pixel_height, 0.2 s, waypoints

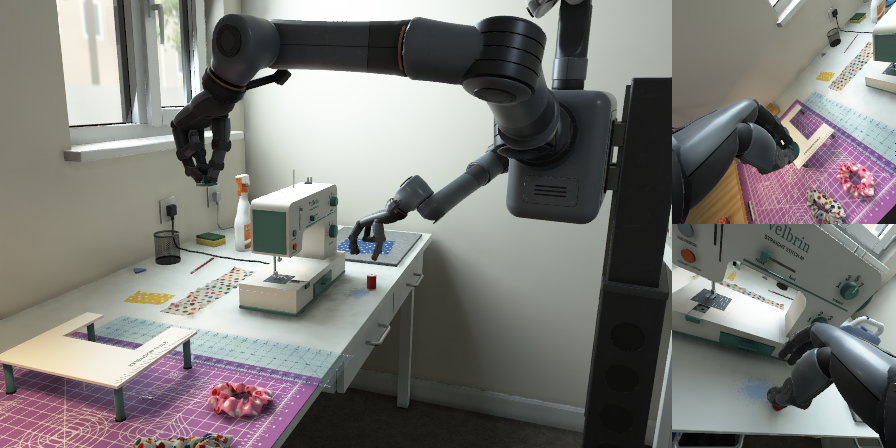R 85 428 1464, -18 98 -10, -79 -8 61, 49, tips 17 14 124, 27 79 125, 6 79 125, -13 40 67. L -206 126 881, 1 100 -2, 83 -2 -55, 5, tips 17 -36 123, 25 -58 125, 6 -56 125, -14 -42 56. Base. Camera 549, 0 23 97, 100 -1 0

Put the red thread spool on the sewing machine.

R367250120505484495501t500500500i500500500m500500500r500500500 L206172422500500500495t502482493i499509497m500509496r500500501 B500500500
